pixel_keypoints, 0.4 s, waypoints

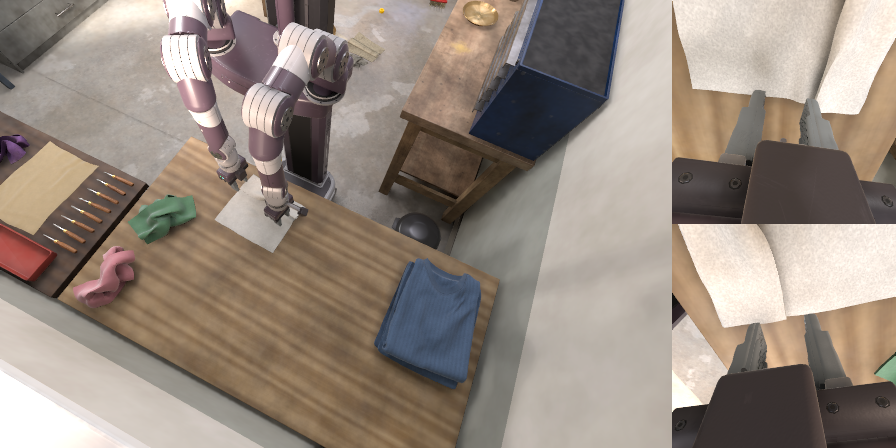R -354 -151 1111, -6 36 93, -54 77 -33, 37. L -192 -23 1076, -7 37 93, 55 -76 35, 34. Base. Camera 1884, 7 -36 -93

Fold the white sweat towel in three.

R384435500396454497388468498 L433494496442504497434522496 B500500500
